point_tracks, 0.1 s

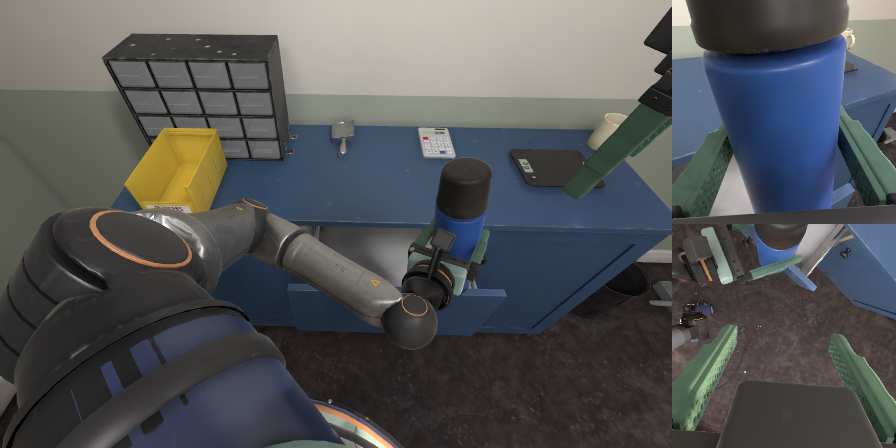R 260 -58 295, 3 52 85, 82 -50 27, 80. L 216 11 547, 54 -48 68, 84 27 -47, 72. Camera 1406, 0 -65 -76
0: (747.6, 28.4, 0.193)
1: (576.1, 186.0, 0.282)
2: (638.0, 139.1, 0.309)
10: (435.9, 269.2, 0.464)
11: (485.8, 236.8, 0.525)
12: (431.9, 222.1, 0.568)

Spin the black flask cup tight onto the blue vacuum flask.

0: (751.7, 26.8, 0.191)
1: (578.4, 185.8, 0.280)
2: (640.5, 138.9, 0.307)
10: (435.3, 267.7, 0.470)
11: (475.3, 232.9, 0.541)
12: (427.1, 226.9, 0.579)
